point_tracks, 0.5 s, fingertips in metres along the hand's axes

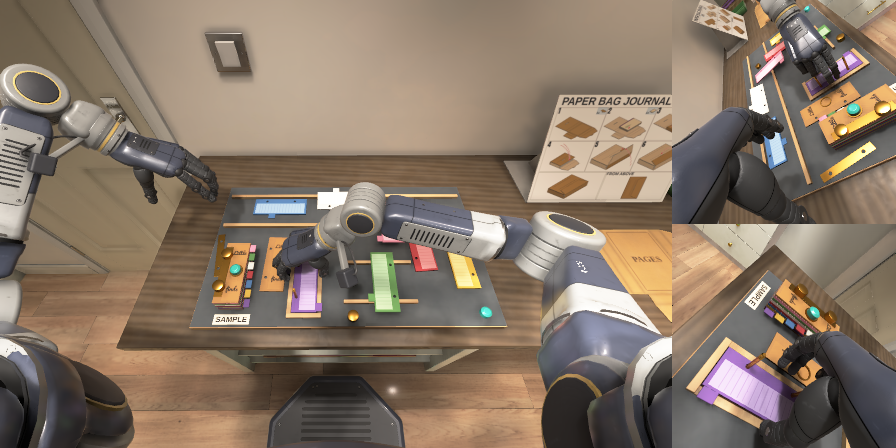R -69 108 592, 0 57 82, -100 1 0, 62, tips 15 8 124, 24 85 125, 6 85 125, -10 40 71, -21 38 59. L -312 -55 549, 0 59 81, -100 7 -5, 96, tips 15 12 123, 21 -106 124, 4 -106 125, -13 -107 122, -28 -104 102. Base. Head 0 54. Camera 1479, 0 -58 -81
0: (297.2, 244.7, 0.494)
1: (322.2, 272.3, 0.592)
2: (284.9, 272.5, 0.592)
3 thumb: (0.015, 0.008, 0.124)
4 index: (0.024, 0.085, 0.125)
5 middle: (0.006, 0.085, 0.125)
6 ring: (-0.010, 0.040, 0.071)
7 little: (-0.021, 0.038, 0.059)
10: (148.4, 148.2, 0.451)
11: (151.9, 197.9, 0.546)
12: (210.5, 194.2, 0.552)
13 thumb: (0.015, 0.012, 0.123)
14 index: (0.021, -0.106, 0.124)
15 middle: (0.004, -0.106, 0.125)
16 ring: (-0.013, -0.107, 0.122)
17 little: (-0.028, -0.104, 0.102)
base: (0.000, 0.000, 0.000)
head: (-0.001, 0.944)

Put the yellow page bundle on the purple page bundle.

0: (294.1, 230.7, 0.455)
1: (321.6, 262.8, 0.554)
2: (281.5, 263.1, 0.554)
3 thumb: (0.015, 0.009, 0.124)
6 ring: (-0.010, 0.041, 0.067)
10: (148.2, 148.3, 0.451)
11: (151.7, 198.0, 0.545)
12: (210.4, 194.4, 0.551)
